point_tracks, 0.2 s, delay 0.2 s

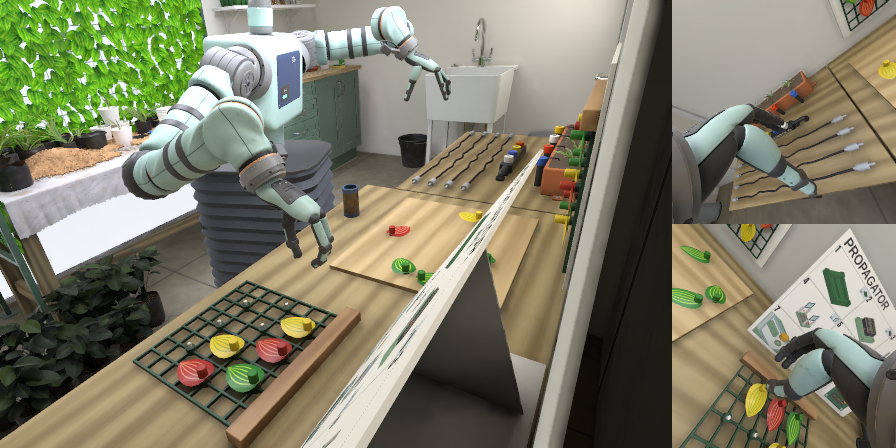R -41 44 577, 7 90 42, 80 20 -57, 26, tips 12 20 104, 21 58 105, 5 59 105. L 235 -331 1046, 7 89 45, -97 -4 24, 81, tips 13 10 103, 18 -89 104, 3 -90 105. Camera 412, -7 -89 -45
0: (297.3, 173.9, 0.526)
1: (295.0, 249.8, 0.590)
2: (319.1, 257.6, 0.564)
3: (0.012, 0.020, 0.104)
4: (0.021, 0.058, 0.105)
5: (0.005, 0.059, 0.105)
10: (426.8, 45.7, 0.992)
11: (405.8, 96.5, 1.058)
12: (445.3, 95.2, 1.034)
13: (0.013, 0.010, 0.103)
14: (0.018, -0.089, 0.104)
15: (0.003, -0.090, 0.105)

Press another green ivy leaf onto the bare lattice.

0: (359.0, 156.4, 0.570)
1: (351.9, 227.5, 0.637)
2: (374.4, 235.4, 0.608)
4: (0.021, 0.059, 0.105)
5: (0.005, 0.058, 0.105)
10: (426.7, 45.7, 0.992)
11: (405.8, 96.6, 1.058)
12: (445.3, 95.2, 1.034)
